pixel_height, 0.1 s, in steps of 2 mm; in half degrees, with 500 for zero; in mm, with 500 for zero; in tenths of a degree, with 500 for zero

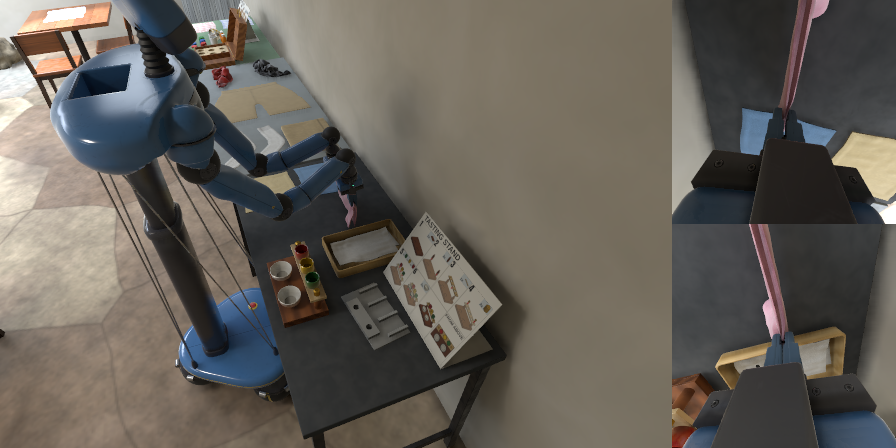R 36 1066 1277, 12 99 4, 94 -13 32, 5. L -21 1066 1440, 12 99 4, -94 13 -32, 7. Base. Camera 2015, -2 68 73, 100 3 0

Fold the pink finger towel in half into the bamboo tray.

R350197483502504497495 L338173483501504496498 B500500500
